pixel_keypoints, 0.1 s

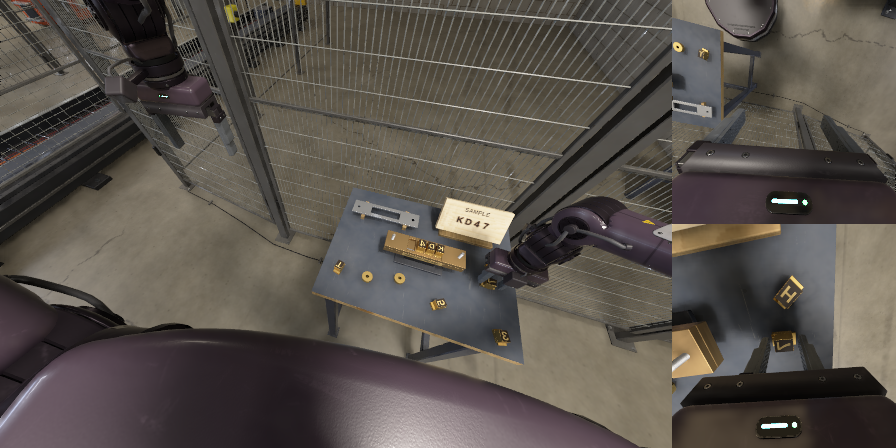R 425 158 611, 0 57 82, 92 32 -22, 40. L -270 -163 458, 0 57 82, -98 -16 11, 110. Base. Camera 621, 0 -57 -82

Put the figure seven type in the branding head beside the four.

R682557504649582496656587511 L332284500 B500500500
